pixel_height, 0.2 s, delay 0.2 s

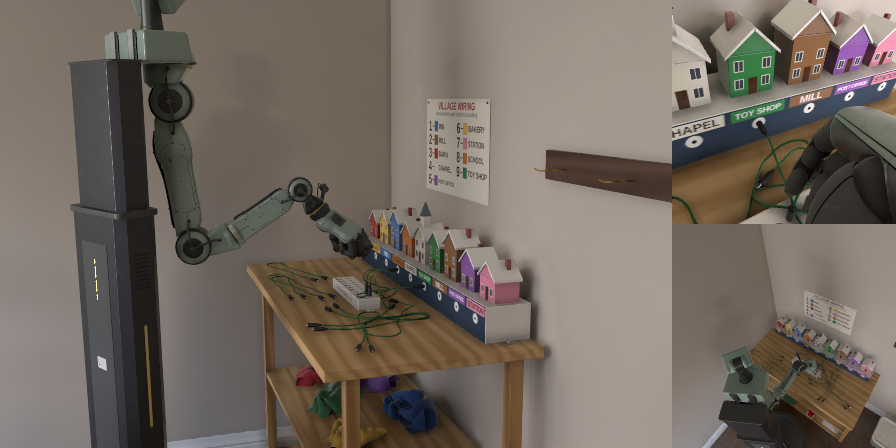R 43 470 2185, 16 89 42, 85 9 -52, 16, tips 23 32 128, 23 81 131, 8 52 89, -13 49 79. Base. Camera 613, 0 17 99, 100 2 0

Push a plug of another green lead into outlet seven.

R339265129500469494500t500500500i500500500m500500500r500500499 B500500500
